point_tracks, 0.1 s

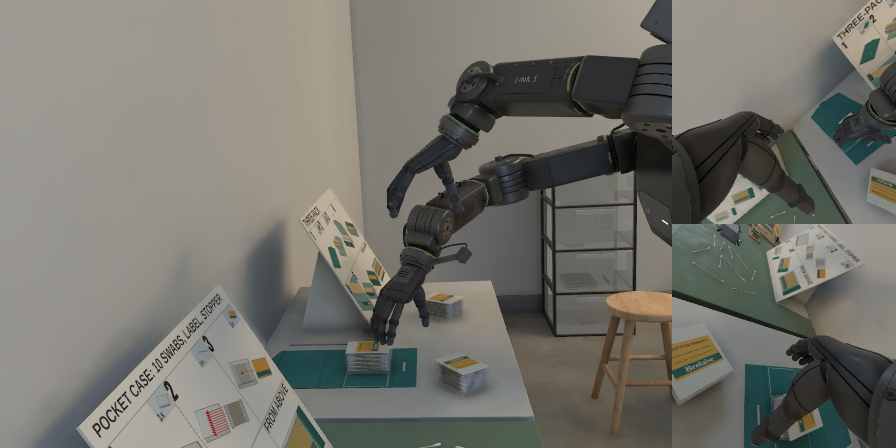R 127 193 1295, 6 98 20, -68 18 -71, 81, tips 13 -16 101, 18 93 101, 4 94 103, -10 95 100, -24 92 83. L 142 -24 1135, 7 98 20, 99 -4 -16, 81, tips 13 10 103, 18 -89 104, 3 -90 105, -11 -90 102, -24 -88 86. Base. Camera 532, -7 -98 -19
0: (403.5, 265.9, 1.271)
1: (422.9, 322.9, 1.330)
2: (388.3, 339.2, 1.259)
3: (0.013, -0.016, 0.101)
4: (0.018, 0.093, 0.101)
5: (0.004, 0.094, 0.103)
6: (-0.010, 0.095, 0.100)
7: (-0.024, 0.092, 0.083)
10: (421.9, 130.6, 1.112)
11: (458.1, 206.0, 1.127)
12: (393.5, 208.8, 1.143)
13: (0.013, 0.010, 0.103)
14: (0.018, -0.089, 0.104)
15: (0.003, -0.090, 0.105)
16: (-0.011, -0.090, 0.102)
17: (-0.024, -0.088, 0.086)
base: (0.000, 0.000, 0.000)

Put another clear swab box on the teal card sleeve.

0: (420.2, 266.2, 1.253)
1: (429.7, 322.0, 1.324)
2: (416.4, 342.4, 1.232)
5: (0.004, 0.095, 0.103)
7: (-0.023, 0.092, 0.083)
10: (422.0, 130.5, 1.112)
11: (458.1, 206.0, 1.127)
12: (393.5, 208.8, 1.143)
